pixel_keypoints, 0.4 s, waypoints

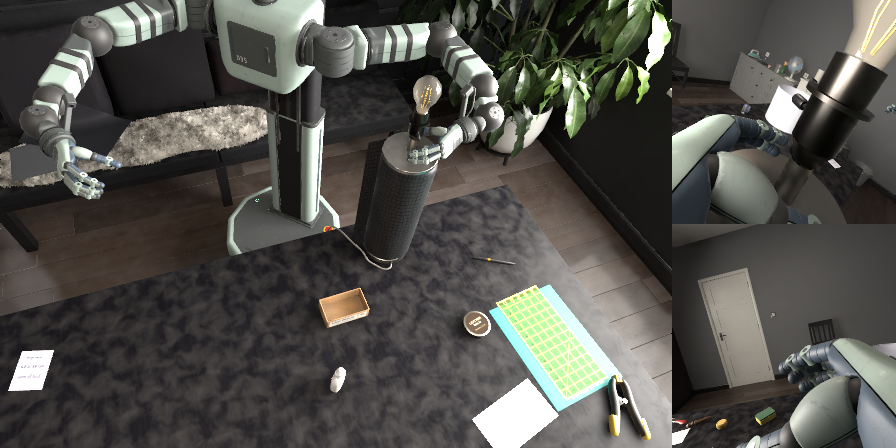R -461 -98 924, 90 36 24, -4 62 -78, 70, tips 13 -2 105, 18 80 106, 3 80 105, -11 81 102. L 183 -192 1092, -97 0 25, 15 -79 60, 77, tips 12 5 104, 20 -84 105, 5 -84 106, -8 -34 55. Camera 1200, 7 -59 -81

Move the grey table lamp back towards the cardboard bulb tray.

R209390500282407502261445497t500499500i500500500m500500500r500500500 L630375499579358499576400499t500500500i500500500m500500501r500500499
